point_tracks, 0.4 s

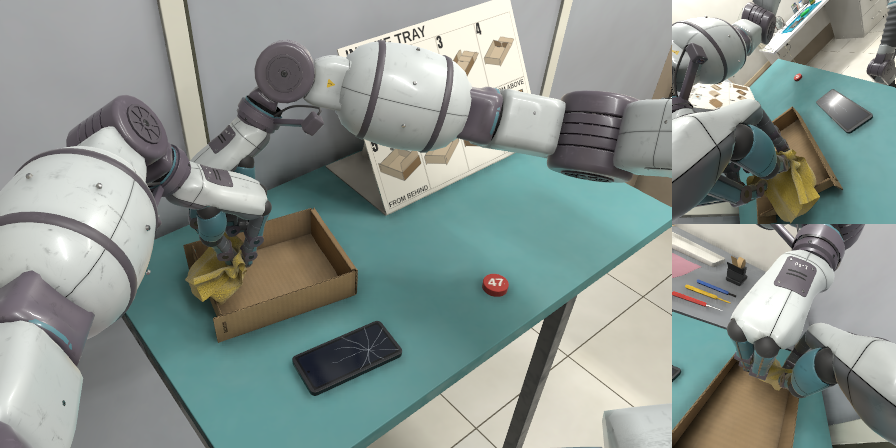R -162 10 919, 2 82 57, -91 25 -32, 0, tips 22 60 150, 23 81 153, 9 56 79. L -137 44 872, -2 70 71, -90 29 -32, 0, tips 17 -48 153, 28 -64 155, 9 -56 79. Base. Camera 710, -1 -76 -65
0: (216.3, 159.2, 0.850)
1: (233.3, 228.0, 0.922)
2: (220.3, 231.4, 0.916)
3: (0.022, 0.060, 0.150)
4: (0.023, 0.081, 0.153)
5: (0.009, 0.056, 0.079)
10: (230.4, 191.4, 0.787)
11: (232.0, 256.1, 0.869)
12: (245.4, 251.8, 0.875)
13: (0.017, -0.048, 0.153)
14: (0.028, -0.064, 0.155)
15: (0.009, -0.056, 0.079)
base: (0.000, 0.000, 0.000)

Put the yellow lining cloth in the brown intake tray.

0: (249.1, 170.1, 0.884)
1: (258.5, 237.1, 0.953)
2: (246.1, 239.8, 0.946)
3: (0.023, 0.069, 0.147)
4: (0.024, 0.072, 0.151)
5: (0.009, 0.055, 0.079)
10: (259.0, 202.6, 0.817)
11: (257.8, 263.9, 0.899)
12: (270.6, 259.7, 0.906)
13: (0.023, -0.067, 0.147)
14: (0.028, -0.046, 0.147)
15: (0.009, -0.056, 0.078)
